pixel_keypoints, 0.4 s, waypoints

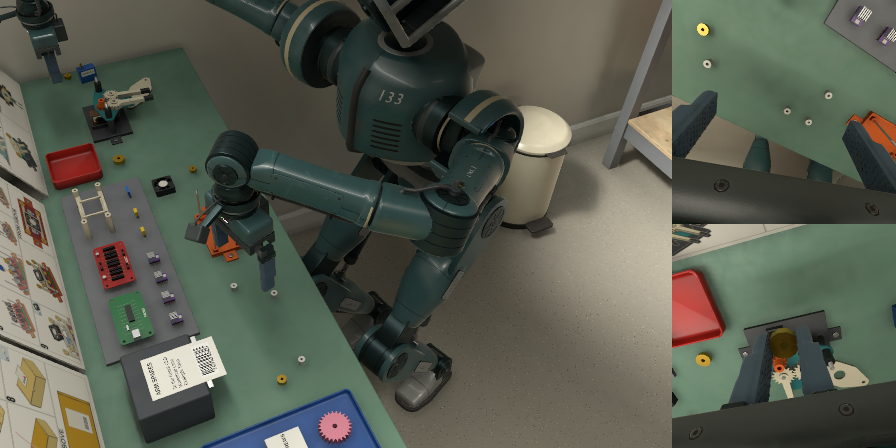R -590 -317 1502, -2 68 73, -41 -67 62, 22. L -144 57 1120, -2 69 72, -66 -55 51, 110. Base. Camera 1839, 2 -69 -72

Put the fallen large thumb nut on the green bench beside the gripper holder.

R212252534228329534225317529 L402471500 B501500500
